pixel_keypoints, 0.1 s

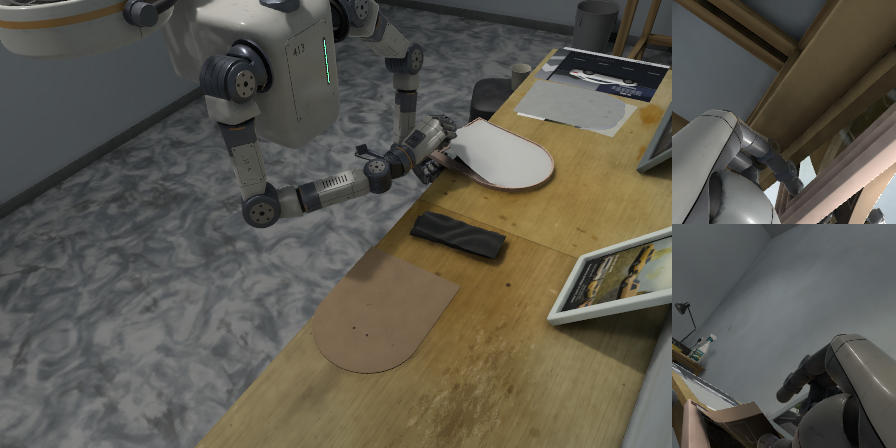R 263 -211 1196, 76 -5 64, 30 -86 -42, 17, tips 15 25 125, 15 69 126, 6 44 75, -10 40 66, -21 39 60. L 261 -168 1256, -3 -18 -98, -60 -79 16, 59, tips 21 30 115, 22 -49 122, 5 -40 64, -10 -37 59, -21 -38 54. Camera 1566, -9 -73 -68

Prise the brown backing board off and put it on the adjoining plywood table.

R576359501607377502614351500t500500500i500500500m500501500r500501501l500500500 L596418500595382500613415501t500500500i500500500m500500500r500500500l501500500
